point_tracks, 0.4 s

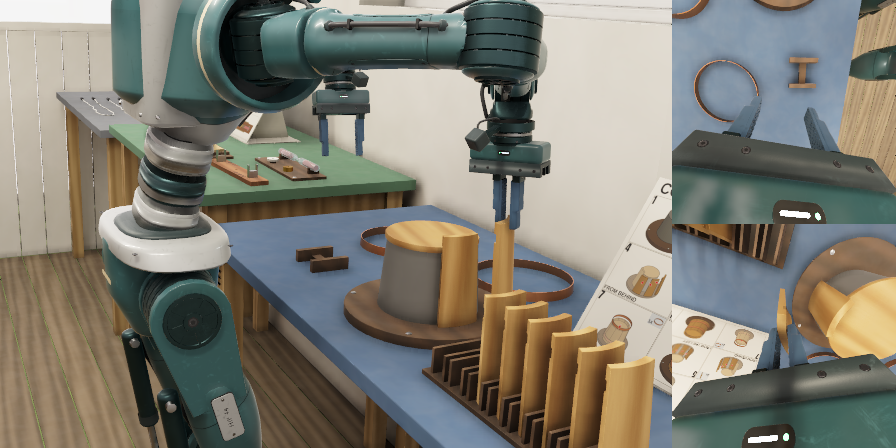R 262 -6 1220, 2 97 24, -84 -11 53, 12. L 13 -151 1639, 3 100 4, -97 4 -25, 61. Base. Camera 1330, 4 -96 -28
0: (509.3, 140.7, 1.191)
1: (516.6, 220.2, 1.211)
2: (496.6, 217.9, 1.228)
10: (339.5, 90.2, 1.635)
11: (322.1, 149.4, 1.629)
12: (360.1, 148.8, 1.649)
base: (0.000, 0.000, 0.000)

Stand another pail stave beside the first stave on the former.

0: (500.8, 146.2, 1.267)
1: (505.4, 219.8, 1.295)
2: (493.0, 219.1, 1.302)
10: (339.6, 90.2, 1.635)
11: (322.2, 149.4, 1.629)
12: (360.2, 148.8, 1.649)
